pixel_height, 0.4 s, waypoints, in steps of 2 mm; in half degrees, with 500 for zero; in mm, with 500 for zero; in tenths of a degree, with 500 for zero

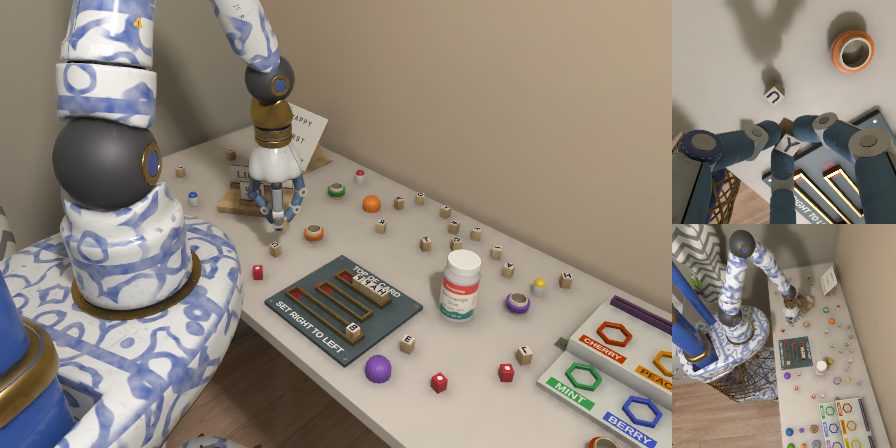R -99 543 814, 0 100 0, 92 0 -40, 12, tips 0 -11 145, 15 7 146, -13 6 146. Base. Camera 1361, 0 56 83, 100 0 0

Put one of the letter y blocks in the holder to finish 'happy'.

R328246402499539500488t500503499i493499497m508499497 B500500500
